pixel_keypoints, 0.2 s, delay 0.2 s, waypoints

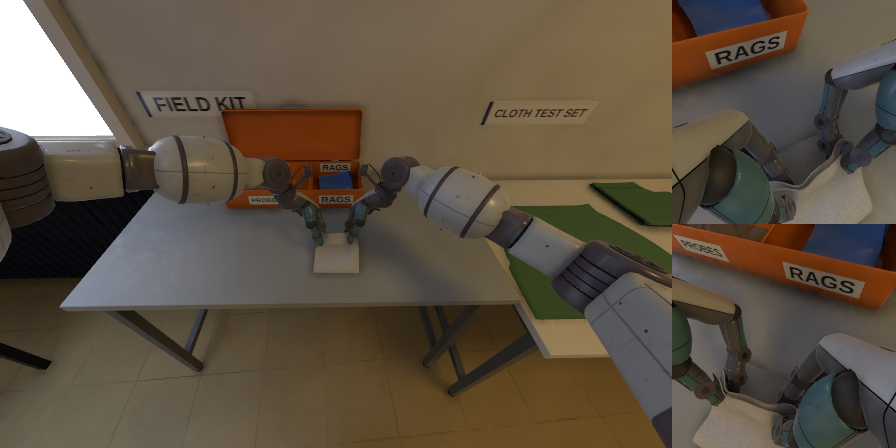R 46 44 760, -37 93 4, -22 -13 97, 0, tips 23 50 152, 30 69 154, 6 69 153. L -49 50 758, 37 93 3, -21 12 -97, 0, tips 22 -50 152, 30 -69 154, 6 -67 152. Base. Head 0 45. Camera 1447, 0 -71 -71

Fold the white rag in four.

R528466536515519518513517530t502518493i499487495m500495498 L470469533483521520484520520t502482493i499513495m500503498 B500500500
